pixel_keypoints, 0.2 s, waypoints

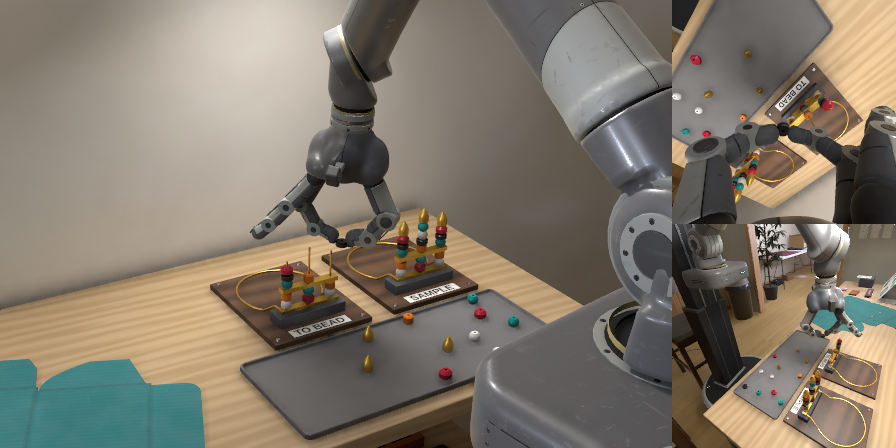R 8 24 1448, -8 90 43, -95 -19 23, 10, tips 0 -19 158, 30 115 165, 0 15 160, -30 114 166. Camera 782, 3 -91 -42

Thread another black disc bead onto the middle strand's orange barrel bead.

R485391509485507509473501510t500502499i500504496m500497499r500506495
